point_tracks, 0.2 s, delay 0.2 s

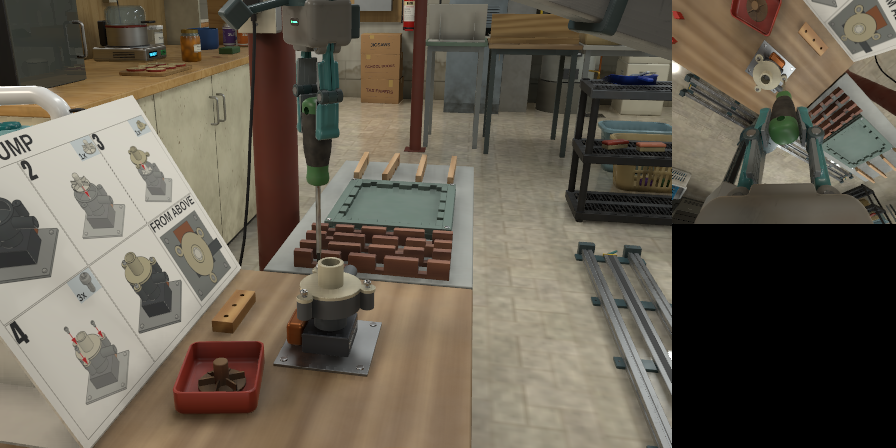R -21 -116 716, 0 94 35, -50 -30 81, 32. Base. Camera 407, 0 -94 -35
0: (315.1, 10.0, 0.674)
1: (327.9, 125.1, 0.695)
2: (306.0, 117.4, 0.737)
base: (0.000, 0.000, 0.000)

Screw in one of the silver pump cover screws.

0: (314.5, 9.3, 0.674)
1: (325.1, 120.4, 0.716)
2: (307.2, 120.5, 0.716)
